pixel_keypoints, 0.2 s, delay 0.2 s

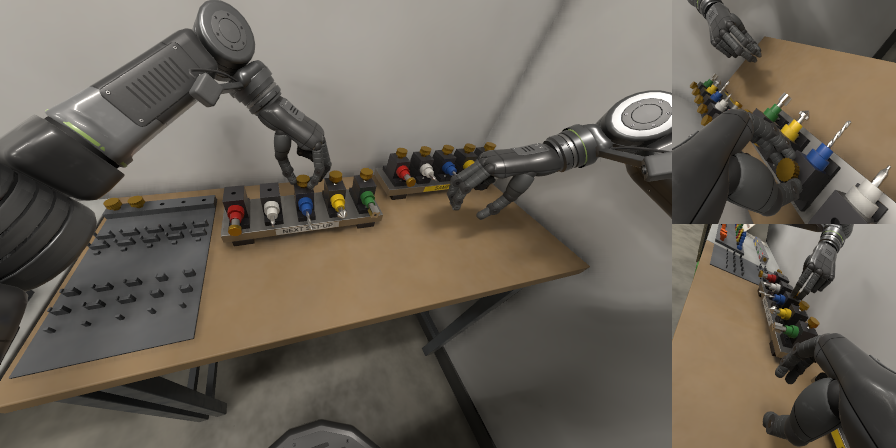R 253 -32 423, -33 70 63, -93 -37 -7, 40, tips 15 19 125, 23 74 125, 6 75 125, -10 40 66, -21 39 60. L -64 -87 432, -6 69 72, -99 -11 2, 20, tips 16 -29 124, 24 -64 125, 6 -64 125, -10 -42 57, -22 -41 51. Base. Head -15 31. Camera 362, 7 -69 -72

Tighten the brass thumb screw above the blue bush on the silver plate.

R686388499647484500616464499t500500500i500500500m500500500r501500500l500500500 L463335501455436478477427521t500503500i500497500m500497500r500501500l500500500 B500500500
